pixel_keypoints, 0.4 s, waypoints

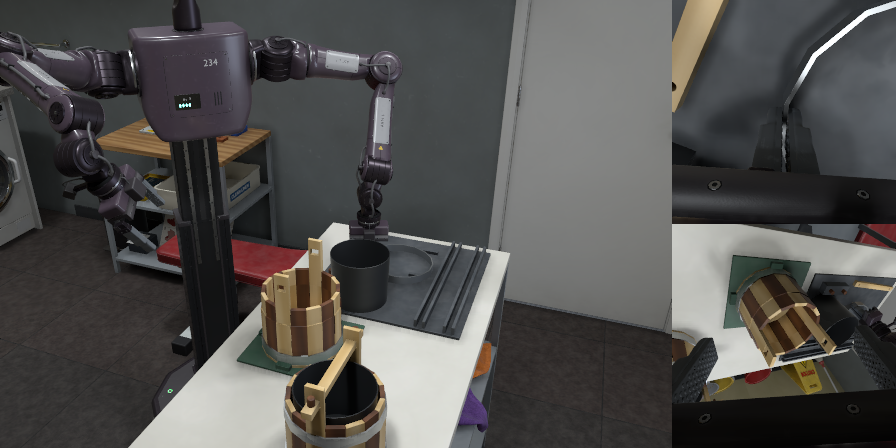R -373 -2 1263, 44 57 70, -3 -77 64, 110. L 94 105 1827, 0 89 45, 100 0 0, 3. Base. Camera 1778, -1 -89 -45

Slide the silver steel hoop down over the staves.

R277443501312534501323461501 L531446472532503472528503472 B500500500
